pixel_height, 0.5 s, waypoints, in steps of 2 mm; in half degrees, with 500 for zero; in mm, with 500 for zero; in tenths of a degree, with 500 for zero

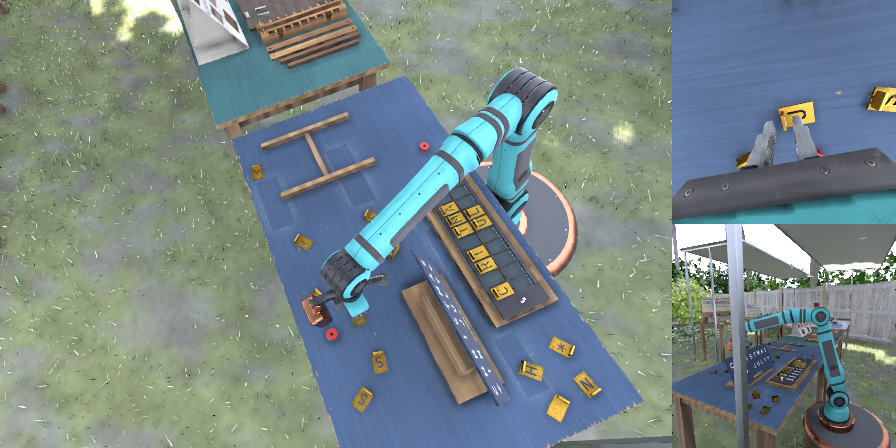R -64 1033 330, 0 100 0, 46 0 -89, 24. Base. Camera 1918, -9 87 49, 99 10 0

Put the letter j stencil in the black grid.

R352306436500501500500 B500500500
